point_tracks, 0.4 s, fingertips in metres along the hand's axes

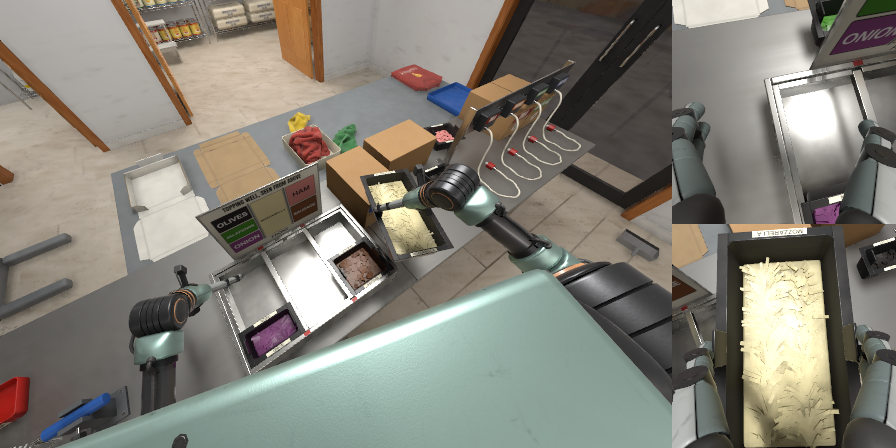R 201 -58 671, -12 5 99, 97 -19 12, 126, tips 0 -82 141, 12 81 141, -12 83 140. L -375 183 660, -17 4 99, 95 -27 17, 126, tips 0 89 136, 12 -88 137, -12 -88 138. Base. Camera 1689, 0 -55 -83
0: (422.5, 196.8, 0.552)
1: (379.1, 207.9, 0.661)
2: (424.8, 199.4, 0.680)
3 thumb: (0.000, -0.082, 0.141)
4 index: (0.012, 0.081, 0.141)
5 middle: (-0.012, 0.083, 0.140)
10: (188.4, 296.9, 0.542)
11: (233.3, 277.4, 0.673)
12: (181.5, 293.4, 0.648)
13 thumb: (0.000, 0.089, 0.136)
14 index: (0.012, -0.088, 0.137)
15 middle: (-0.012, -0.088, 0.138)
base: (0.000, 0.000, 0.000)

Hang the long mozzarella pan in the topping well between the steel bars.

0: (423.0, 196.6, 0.549)
1: (379.3, 207.8, 0.659)
2: (425.2, 199.3, 0.677)
3 thumb: (0.000, -0.059, 0.149)
4 index: (0.012, 0.063, 0.148)
5 middle: (-0.012, 0.064, 0.147)
10: (188.2, 297.2, 0.542)
11: (233.1, 277.6, 0.672)
12: (181.3, 293.6, 0.647)
13 thumb: (0.000, 0.090, 0.136)
14 index: (0.012, -0.088, 0.138)
15 middle: (-0.012, -0.089, 0.138)
base: (0.003, 0.054, -0.048)
